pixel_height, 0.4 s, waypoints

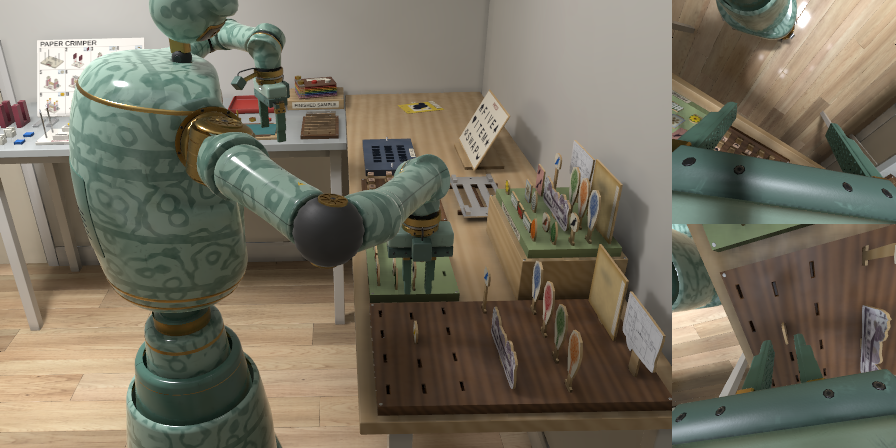R 131 642 968, 0 100 0, 100 0 0, 26. L -169 528 1505, 0 100 0, -42 0 91, 110. Base. Camera 748, -1 47 88, 100 2 0

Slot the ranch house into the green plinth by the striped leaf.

R417285106501500500500 L272128221500500500500 B548430499
